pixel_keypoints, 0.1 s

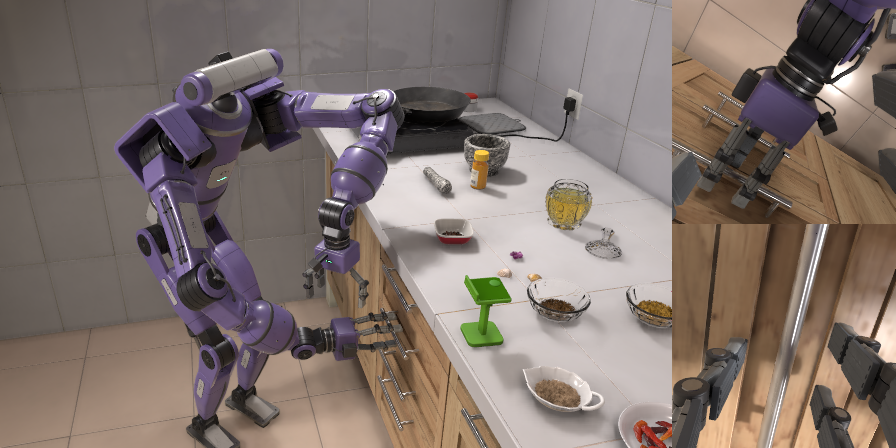R 151 302 1697, 97 -7 23, 5 -89 -46, 60. L 7 192 1595, 2 87 48, -86 -23 46, 126. Camera 1751, 0 -88 -47

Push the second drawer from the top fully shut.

R501670496541683497544644495 L501551500478597500526621500
